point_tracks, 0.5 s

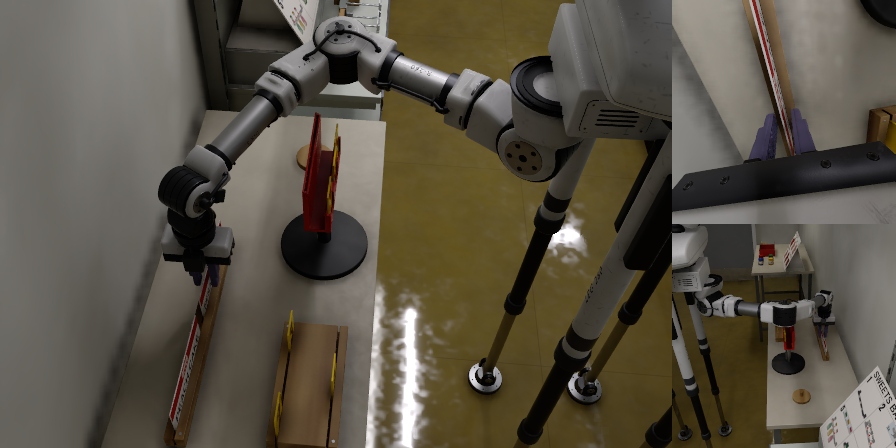R -229 96 1239, 0 64 76, 100 6 -5, 20. Base. Camera 1845, 1 -64 -77
0: (195.1, 234.2, 1.147)
1: (194.2, 276.3, 1.240)
2: (216.4, 277.9, 1.238)
base: (0.000, 0.000, 0.000)

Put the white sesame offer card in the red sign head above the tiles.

0: (195.0, 234.2, 1.147)
1: (199.7, 276.7, 1.239)
2: (210.8, 277.4, 1.238)
